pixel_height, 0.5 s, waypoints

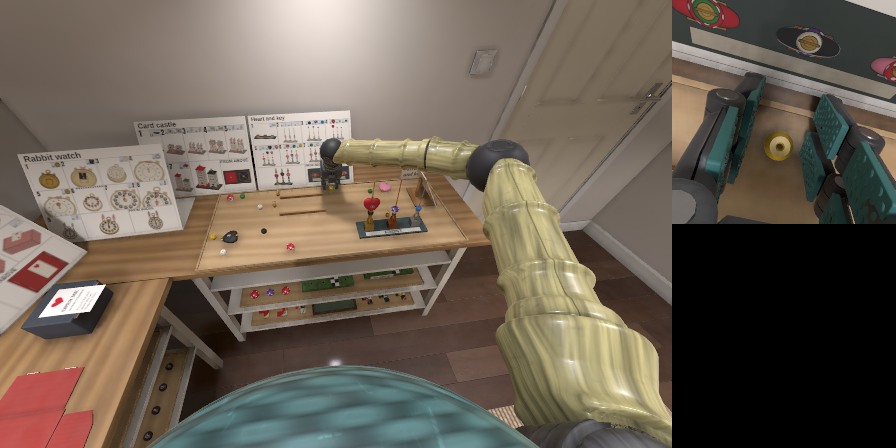R -25 615 865, -6 88 46, 99 0 12, 38. Base. Head -7 45. Camera 652, 0 71 71, 100 0 0

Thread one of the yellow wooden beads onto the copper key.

R329182037500500500479 B500500500
